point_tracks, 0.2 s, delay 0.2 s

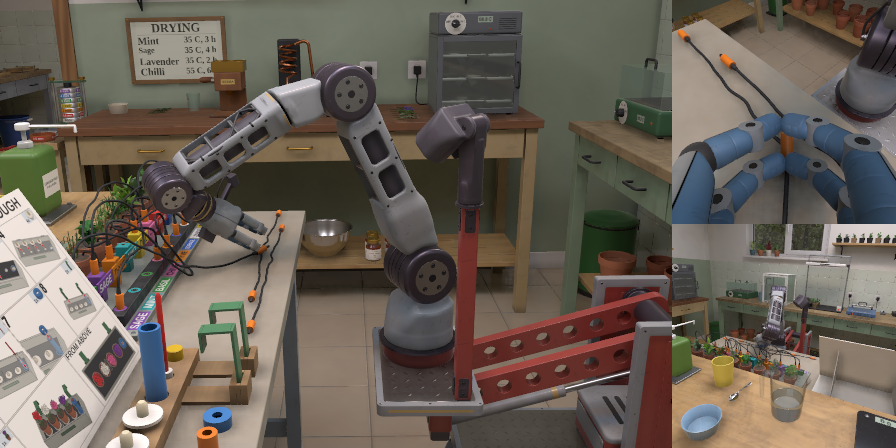R -171 29 1431, 55 38 74, 73 20 -65, 0, tips 18 -9 144, 18 5 143, -18 7 143, -18 -6 143. Base. Camera 1295, -2 -95 -30
0: (214.9, 214.4, 1.342)
1: (250.7, 235.7, 1.437)
2: (256.9, 237.8, 1.424)
3: (0.018, -0.009, 0.144)
4: (0.018, 0.005, 0.143)
5: (-0.018, 0.007, 0.143)
6: (-0.018, -0.006, 0.143)
base: (0.000, 0.000, 0.000)

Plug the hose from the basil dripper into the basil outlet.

0: (216.6, 222.2, 1.348)
1: (250.6, 242.3, 1.447)
2: (259.7, 245.4, 1.428)
3: (0.018, -0.013, 0.146)
4: (0.018, 0.013, 0.146)
5: (-0.018, 0.013, 0.146)
6: (-0.018, -0.013, 0.146)
